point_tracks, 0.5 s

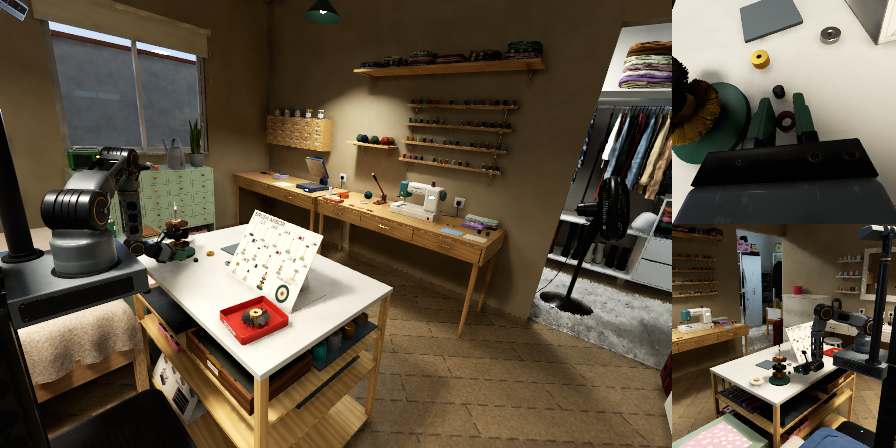R -683 136 1334, 61 25 75, 69 28 -66, 24. Base. Camera 1428, 8 -95 -31
0: (152.2, 248.6, 1.244)
1: (179.4, 251.9, 1.349)
2: (182.9, 255.3, 1.320)
base: (0.000, 0.000, 0.000)

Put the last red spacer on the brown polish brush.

0: (148.8, 219.0, 1.223)
1: (177.8, 225.5, 1.319)
2: (179.3, 226.9, 1.306)
